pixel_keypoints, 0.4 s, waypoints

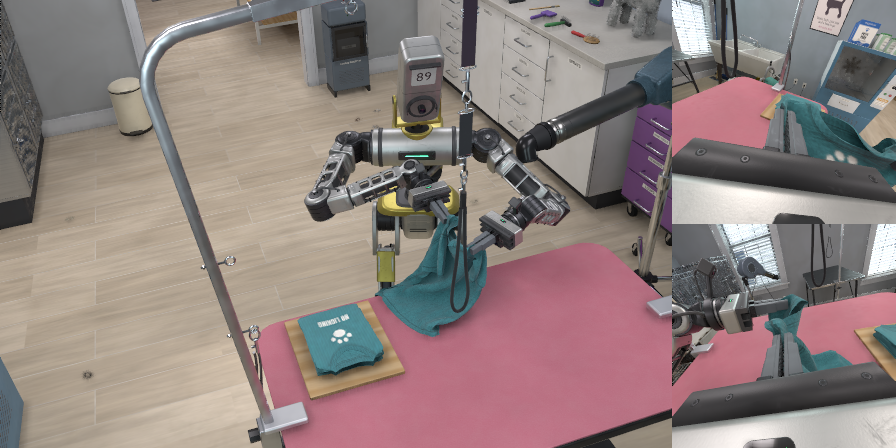R 300 -16 1827, 37 65 -66, -93 27 -25, 4. L 352 62 1716, -82 49 -31, -54 -45 71, 4. Base. Camera 2189, -8 -82 -57

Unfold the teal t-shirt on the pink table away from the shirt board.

R605464517631505522626507523 L689516522652547525660556522 B500500500
